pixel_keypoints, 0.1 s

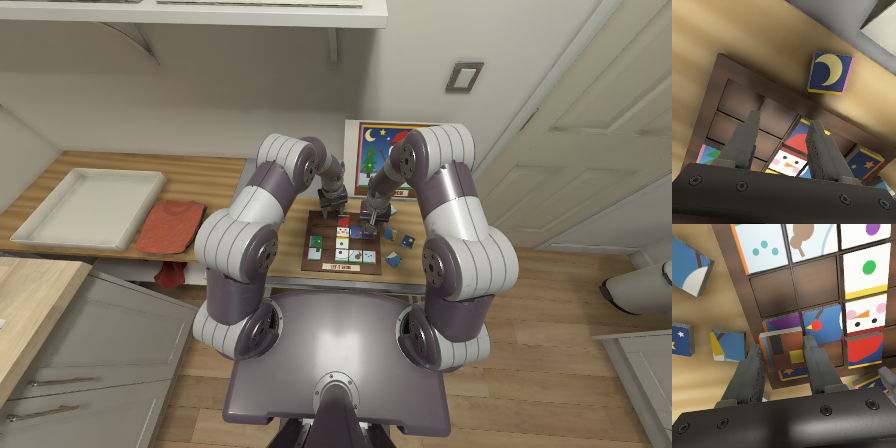R 127 8 814, 0 50 87, -99 -9 5, 44. L -12 -46 849, 0 52 86, 97 -22 13, 53. Base. Camera 774, 0 -51 -86

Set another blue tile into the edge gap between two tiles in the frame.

R539491479540518482526516480 L502436539510463537493471534 B500500500
